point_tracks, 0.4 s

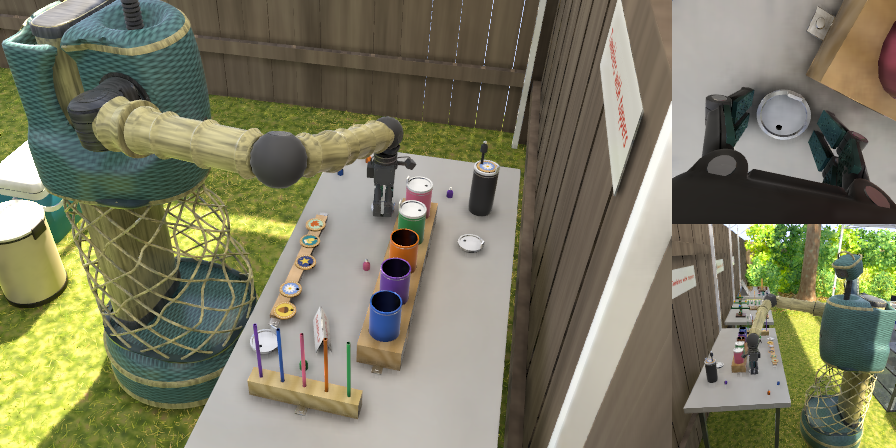R 135 -61 1851, 1 78 63, -12 62 -77, 83. Base. Camera 1147, -1 -78 -63
0: (384.0, 167.0, 1.776)
1: (383.4, 191.3, 1.891)
2: (381.1, 212.8, 1.812)
base: (0.000, 0.000, 0.000)

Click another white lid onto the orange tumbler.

0: (383.8, 168.4, 1.778)
1: (383.2, 192.6, 1.893)
2: (381.1, 214.1, 1.814)
